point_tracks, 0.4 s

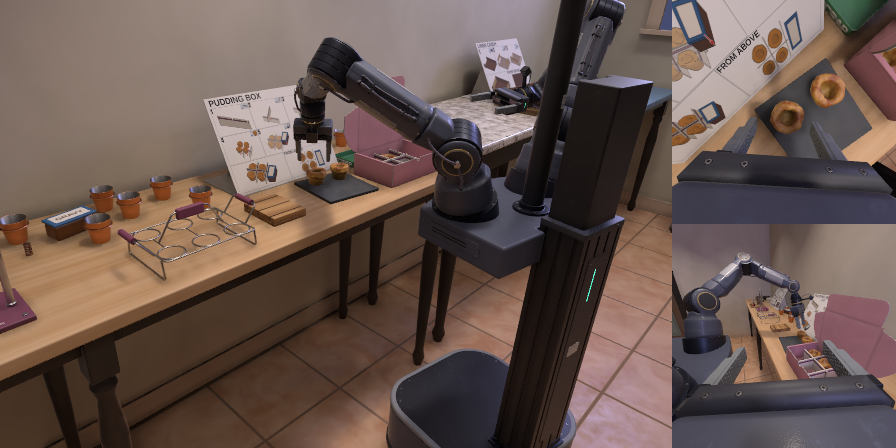R 471 -376 1610, -91 22 -35, -41 -50 76, 110. L -67 -205 1559, -1 73 68, 100 4 -3, 76. Base. Camera 598, 3 -90 -44
0: (515.2, 98.0, 1.652)
1: (498.7, 110.2, 1.561)
2: (472.3, 96.7, 1.659)
10: (311.9, 121.2, 1.478)
11: (328.7, 156.0, 1.558)
12: (297.2, 154.9, 1.561)
base: (0.000, 0.000, 0.000)

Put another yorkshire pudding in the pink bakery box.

0: (515.4, 98.0, 1.652)
1: (498.9, 110.2, 1.561)
2: (472.5, 96.7, 1.659)
10: (312.1, 122.2, 1.479)
11: (328.7, 157.0, 1.560)
12: (297.2, 155.8, 1.562)
